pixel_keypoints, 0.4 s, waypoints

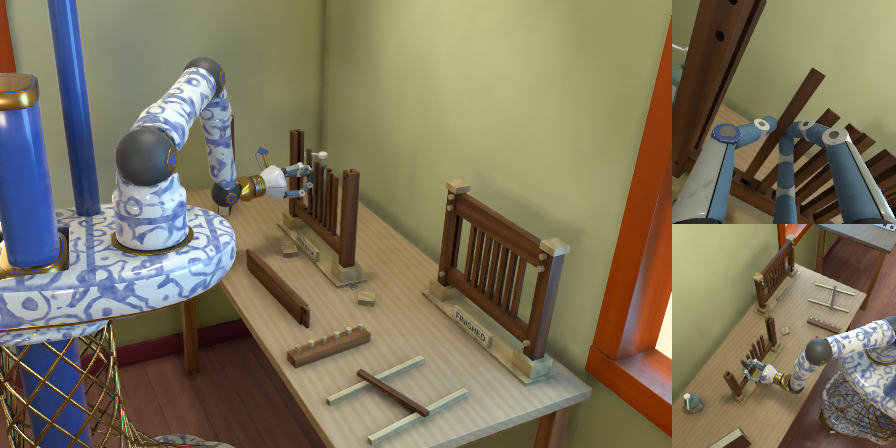R -76 -134 1933, 82 -21 52, 57 32 -76, 10, tips 0 -18 147, 7 7 144, -8 8 144. Base. Camera 1635, 4 -90 -44

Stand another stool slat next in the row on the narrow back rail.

R436441498471427497474430501t500511496i497494497m504494497 B500500500
